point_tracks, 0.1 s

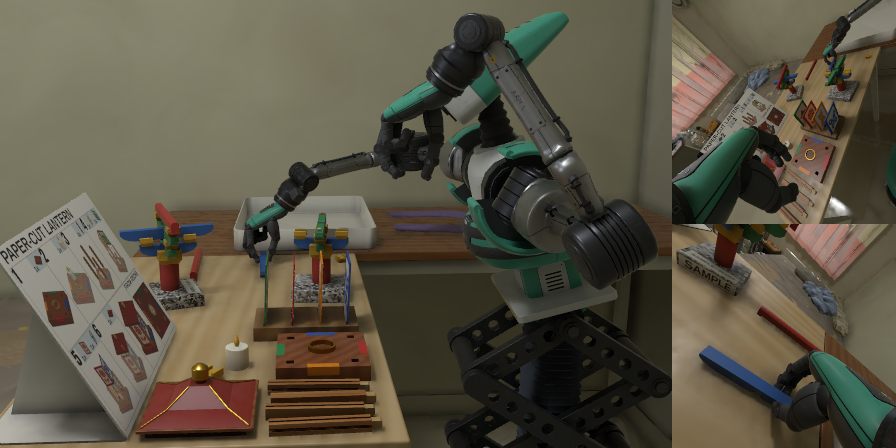R -181 80 1827, 0 98 22, -100 2 -7, 11, tips 15 32 124, 24 57 126, 7 58 125, -9 38 58, -21 40 52. L 113 -81 1108, 1 97 22, 86 11 -50, 30, tips 15 -24 124, 23 -69 126, 6 -69 125, -10 -40 66, -21 -39 60. Base. Camera 498, 0 -98 -22
0: (260.1, 207.8, 1.801)
1: (267.5, 255.5, 1.828)
2: (254.9, 255.8, 1.826)
3: (0.015, 0.032, 0.124)
4: (0.024, 0.057, 0.126)
5: (0.007, 0.058, 0.125)
6: (-0.009, 0.038, 0.058)
7: (-0.021, 0.040, 0.052)
10: (411.9, 86.9, 1.081)
11: (426.2, 169.9, 1.096)
12: (395.8, 167.5, 1.121)
13: (0.015, -0.024, 0.124)
14: (0.023, -0.069, 0.126)
15: (0.006, -0.069, 0.125)
16: (-0.010, -0.040, 0.066)
17: (-0.021, -0.039, 0.060)
base: (0.000, 0.000, 0.000)

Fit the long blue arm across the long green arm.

0: (260.3, 204.3, 1.799)
1: (265.1, 252.2, 1.826)
2: (256.9, 252.3, 1.825)
3: (0.017, 0.051, 0.118)
4: (0.022, 0.047, 0.122)
5: (0.006, 0.050, 0.121)
10: (411.9, 86.9, 1.082)
11: (426.1, 169.8, 1.096)
12: (395.8, 167.5, 1.121)
13: (0.015, -0.024, 0.125)
16: (-0.010, -0.040, 0.065)
17: (-0.021, -0.039, 0.059)
